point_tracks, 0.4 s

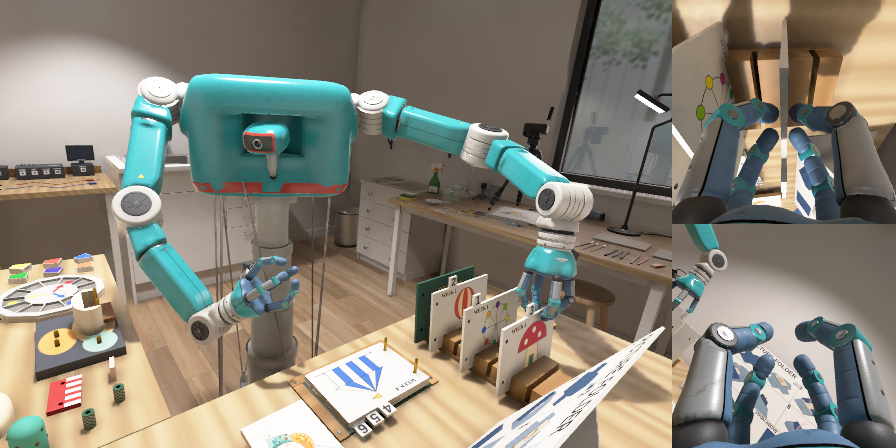R -91 93 684, 78 -52 -35, -34 11 -93, 29, tips 0 -21 123, 22 0 123, 0 21 123, -21 0 123. L 393 169 705, -12 99 12, 98 14 -14, 18, tips 0 16 122, 15 0 122, 0 -16 122, -15 0 122. Base. Camera 477, 5 -96 -29
0: (241.5, 302.1, 0.726)
1: (292.2, 270.1, 0.707)
2: (279.9, 276.5, 0.661)
3: (0.000, -0.021, 0.123)
4: (0.022, 0.000, 0.123)
5: (0.000, 0.021, 0.123)
6: (-0.021, 0.000, 0.123)
10: (552.5, 250.0, 0.690)
11: (551.1, 313.0, 0.702)
12: (529.8, 309.6, 0.708)
13: (0.000, 0.016, 0.122)
14: (0.015, 0.000, 0.122)
15: (0.000, -0.016, 0.122)
16: (-0.015, 0.000, 0.122)
base: (0.000, 0.000, 0.000)

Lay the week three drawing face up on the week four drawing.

0: (241.5, 302.1, 0.726)
1: (292.2, 270.0, 0.707)
2: (279.8, 276.5, 0.661)
5: (0.000, 0.022, 0.124)
10: (552.6, 251.2, 0.690)
11: (548.5, 313.8, 0.703)
12: (532.7, 311.2, 0.707)
13: (0.000, 0.009, 0.123)
14: (0.010, 0.000, 0.123)
15: (0.000, -0.011, 0.123)
16: (-0.010, 0.000, 0.123)
